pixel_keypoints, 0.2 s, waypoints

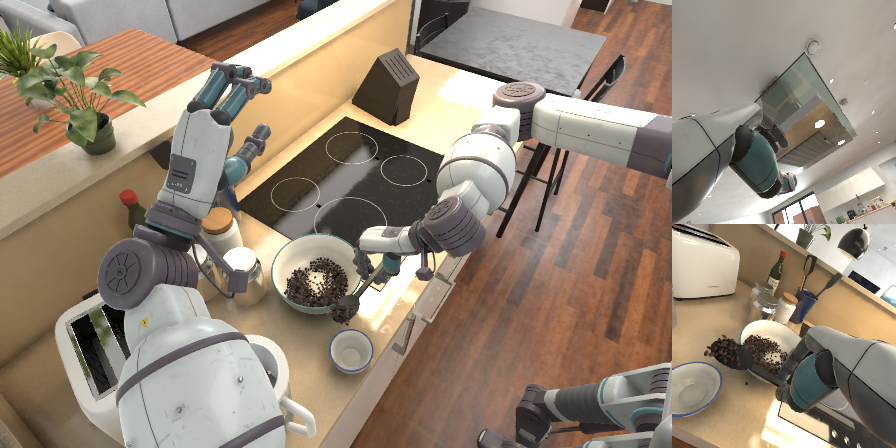R 81 114 888, -10 68 72, -82 -47 33, 8, tips 20 44 152, 28 72 154, 5 71 154. L -105 -151 533, 41 -61 67, -2 73 68, 46, tips 21 -24 153, 30 -91 154, 6 -92 154. Camera 861, 0 -66 -75

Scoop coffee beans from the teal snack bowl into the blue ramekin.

R556551499549603501542596499t503529488i501480492m501489495 L364397500424366503419293497t500500500i500500500m499501500
